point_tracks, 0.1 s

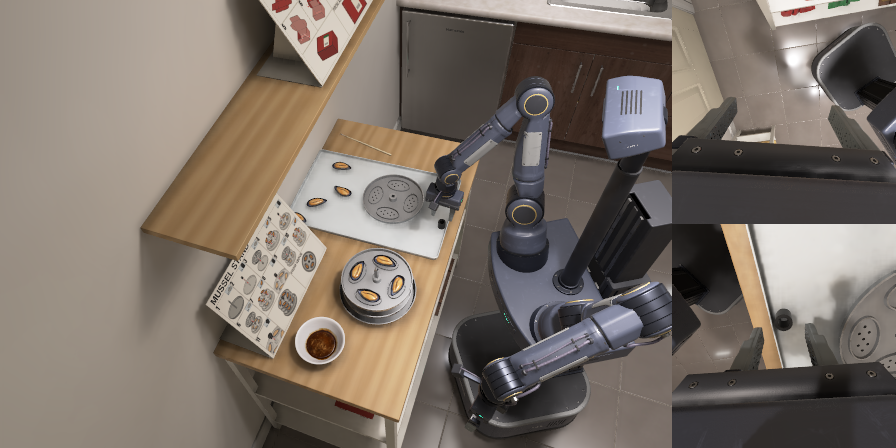R 356 -32 1744, 9 58 81, -89 -31 33, 49. L 354 444 1274, 2 54 84, 57 -70 43, 110. Base. Camera 1503, -10 -58 -81
0: (444.2, 190.7, 1.647)
1: (451.4, 216.6, 1.732)
2: (431.6, 210.3, 1.755)
10: (491.4, 391.6, 1.173)
11: (491.8, 382.8, 1.302)
12: (467.9, 428.0, 1.245)
base: (0.000, 0.000, 0.000)

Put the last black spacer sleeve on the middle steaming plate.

0: (444.3, 190.9, 1.649)
1: (451.6, 216.7, 1.734)
2: (431.9, 210.5, 1.757)
10: (491.4, 391.8, 1.173)
11: (491.8, 382.8, 1.302)
12: (467.8, 428.1, 1.245)
